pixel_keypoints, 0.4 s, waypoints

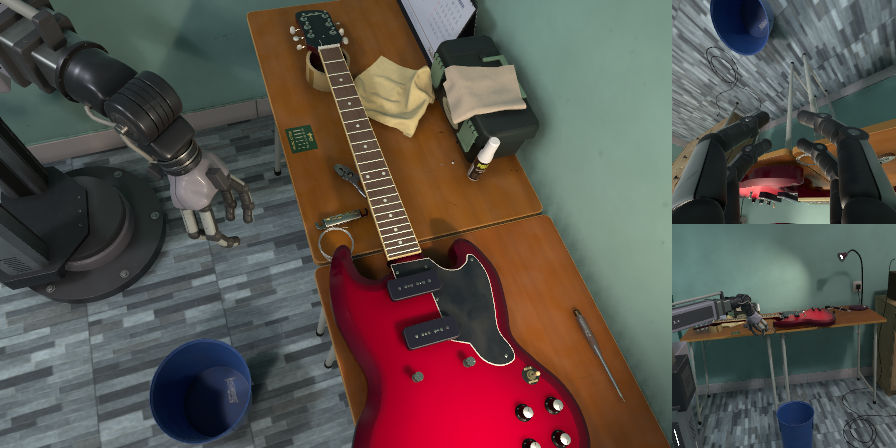R -173 4 782, 29 62 73, 34 -78 52, 30, tips 18 -23 147, 18 23 146, -18 23 147, -18 -23 147. Camera 1479, 7 -44 -89

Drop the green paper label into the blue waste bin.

R425348588441433597441397596t500500500i500501500m500501500r500500500
